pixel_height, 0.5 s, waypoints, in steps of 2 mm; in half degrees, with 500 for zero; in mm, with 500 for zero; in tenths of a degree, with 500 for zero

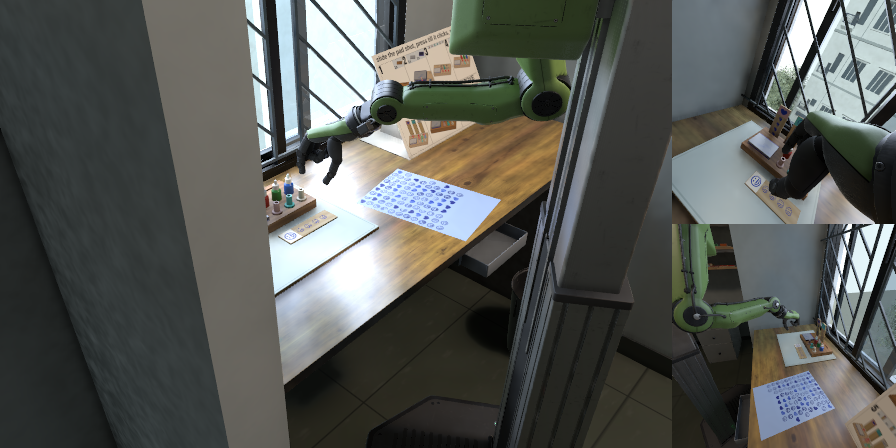R -56 620 1095, -26 96 -9, -86 -19 47, 26, tips 15 18 124, 15 75 125, 6 43 75, -10 40 67. Base. Camera 1552, -1 57 82, 100 2 0

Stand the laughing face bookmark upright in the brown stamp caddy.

R314173466500500500501t500500500i500500500m500500500r500500500 B516499428
